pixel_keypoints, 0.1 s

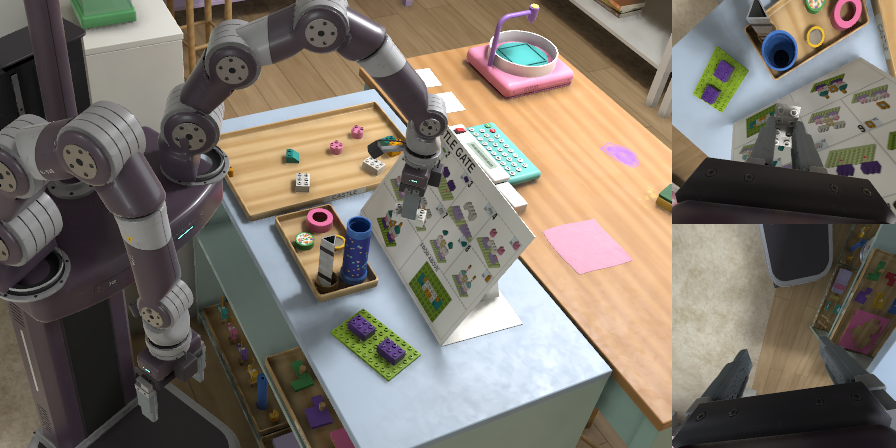R -269 277 1408, -8 73 68, 61 -50 61, 94. L 149 -33 1690, -8 73 68, 29 -64 71, 25. Base. Camera 1325, 7 -73 -68

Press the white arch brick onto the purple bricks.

R334680500312781500362717500 L585437481577502476574511487 B500500500
